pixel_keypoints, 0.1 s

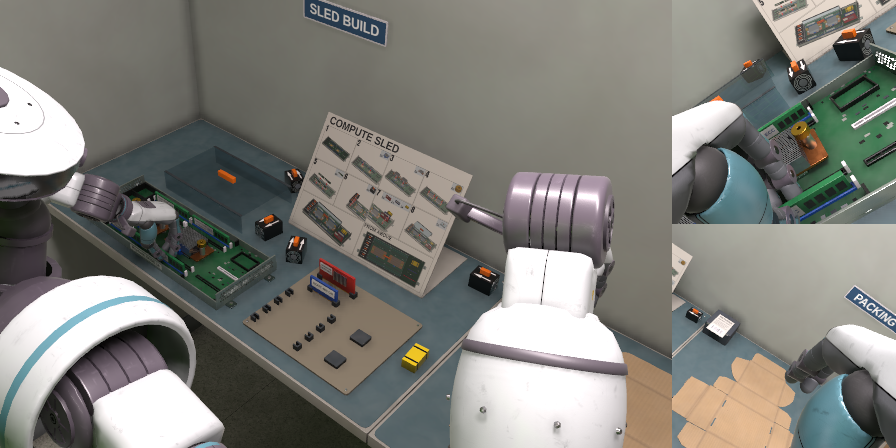R 251 113 856, -2 80 60, 67 -44 60, 119, tips 21 -14 152, 30 130 154, 6 130 155. L -401 63 1712, 3 75 66, -65 51 -56, 4, tips 21 -46 152, 34 -70 155, 9 -70 154. Base. Camera 1133, 2 -80 -60

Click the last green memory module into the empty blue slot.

R734522501t500500500i500500500 L320479499324542498334532500t500501500i500499499m500500499 B500500500
